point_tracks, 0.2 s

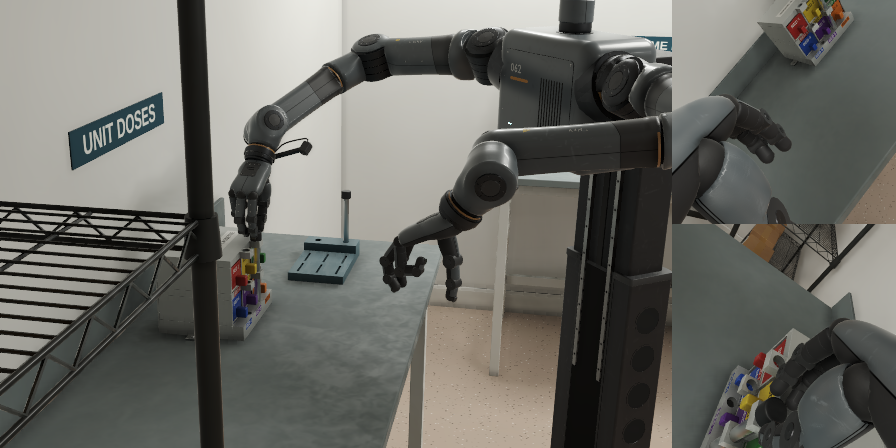R -166 8 1824, 0 96 29, -37 27 -89, 23, tips 17 26 124, 25 67 125, 6 64 125, -14 43 57. L 136 95 1369, 0 95 31, 86 16 -49, 72, tips 17 -2 124, 28 -91 125, 6 -91 124, -13 -40 66. Base. Camera 771, 0 -95 -31
0: (252.5, 169.7, 1.788)
1: (258.7, 223.9, 1.843)
2: (249.2, 229.7, 1.805)
3: (0.017, 0.026, 0.124)
4: (0.025, 0.067, 0.125)
5: (0.006, 0.064, 0.125)
6: (-0.014, 0.043, 0.057)
10: (425.8, 210.1, 1.333)
11: (451.0, 290.8, 1.347)
12: (396.6, 279.2, 1.392)
13: (0.017, -0.002, 0.124)
14: (0.028, -0.091, 0.125)
15: (0.006, -0.091, 0.124)
16: (-0.013, -0.040, 0.066)
base: (0.000, 0.000, 0.000)

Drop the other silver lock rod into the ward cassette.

0: (254.2, 158.5, 1.786)
1: (261.9, 212.3, 1.847)
2: (249.1, 219.6, 1.797)
3: (0.017, 0.020, 0.124)
4: (0.026, 0.074, 0.125)
5: (0.006, 0.073, 0.125)
6: (-0.014, 0.042, 0.061)
10: (425.9, 210.0, 1.333)
11: (451.1, 290.7, 1.347)
12: (396.7, 279.1, 1.392)
